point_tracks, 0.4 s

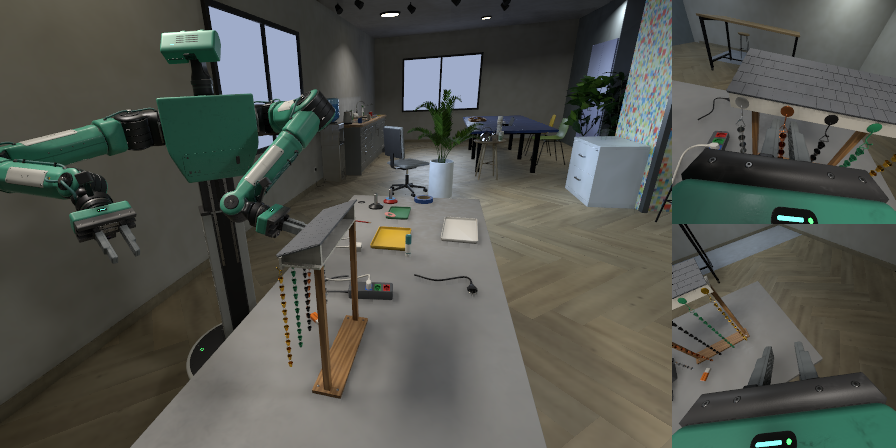R -440 60 717, 64 70 -31, -66 29 -70, 32. L -76 18 909, 94 31 -14, -25 36 -90, 14. Base. Camera 1433, -5 -93 -35
0: (98.8, 212.1, 0.755)
1: (136.5, 247.7, 0.735)
2: (109.7, 256.3, 0.699)
10: (264.7, 216.1, 0.926)
11: (304.2, 232.3, 0.894)
12: (308.3, 227.6, 0.924)
base: (0.000, 0.000, 0.000)

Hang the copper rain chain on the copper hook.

10: (265.0, 216.0, 0.926)
11: (303.2, 233.6, 0.886)
12: (309.6, 226.2, 0.933)
